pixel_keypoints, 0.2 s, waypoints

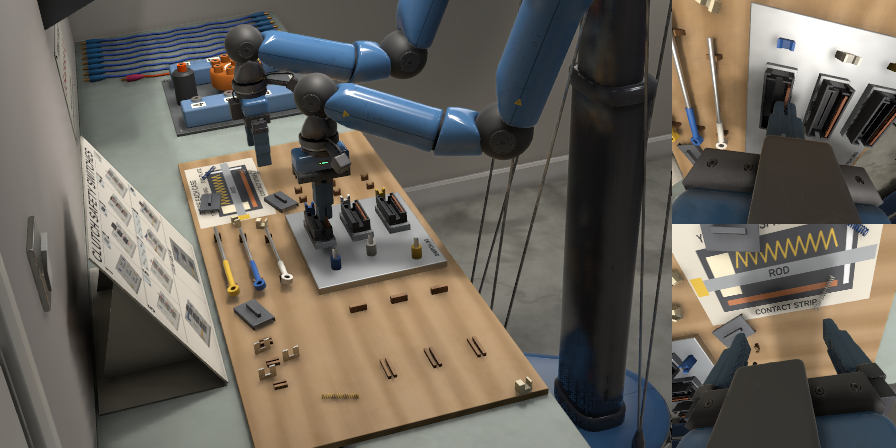R -157 -152 1871, 8 86 50, -26 -47 84, 94. L -22 -25 1667, 6 87 50, 96 -18 20, 2. Base. Camera 890, -8 -86 -50

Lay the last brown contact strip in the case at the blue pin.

R415306500 L483391501495478501480482500 B500500500
